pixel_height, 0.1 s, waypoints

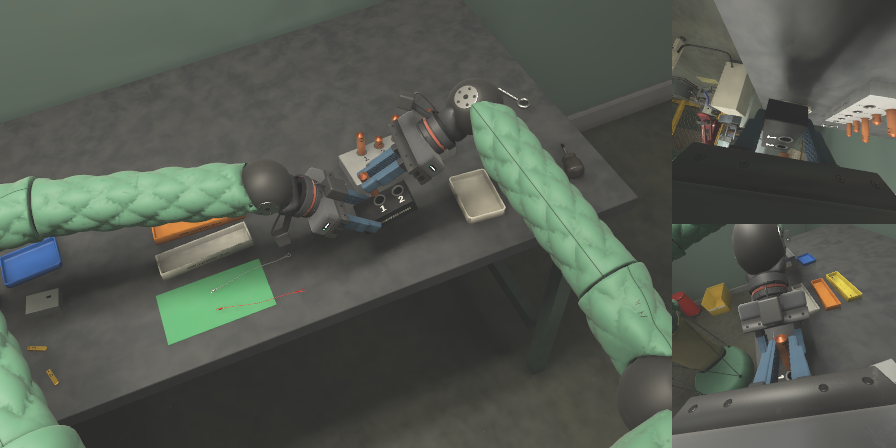R -29 857 757, -84 50 -22, -25 0 97, 15. L -34 933 746, 74 64 20, -26 0 97, 50. Camera 1043, -8 79 61, 100 10 0

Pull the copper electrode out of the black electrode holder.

R367179185501499500485 L366212111500500499490
